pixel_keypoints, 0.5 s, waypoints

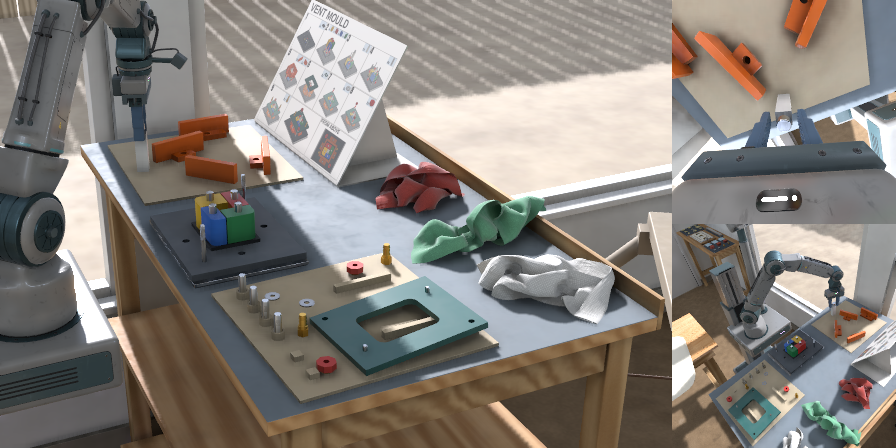R -388 -185 2108, 0 90 43, 8 43 -90, 38. Base. Camera 1674, 0 -90 -43

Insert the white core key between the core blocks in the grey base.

R300265497305349489303354505 B500500500
